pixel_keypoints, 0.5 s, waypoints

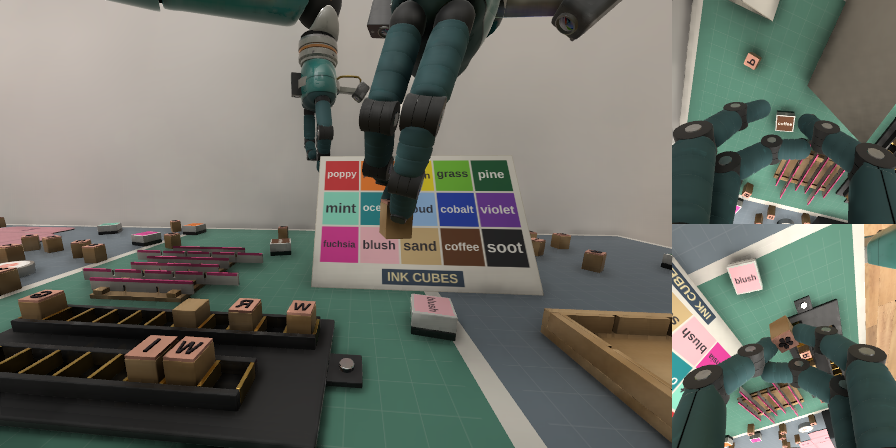R 38 -22 169, -25 96 16, -38 6 -92, 0, tips 0 -14 146, 12 15 147, -12 -11 127. L -26 -98 402, 0 98 18, 24 18 -96, 7, tips 0 21 145, 12 -19 147, -12 13 126. Base. Camera 124, 0 -98 -19

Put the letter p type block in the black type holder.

R457178100421569193387583162t500509496i500491497m500498500 L494376652495475651493473642t500499500i500500500m500500500 B500500500
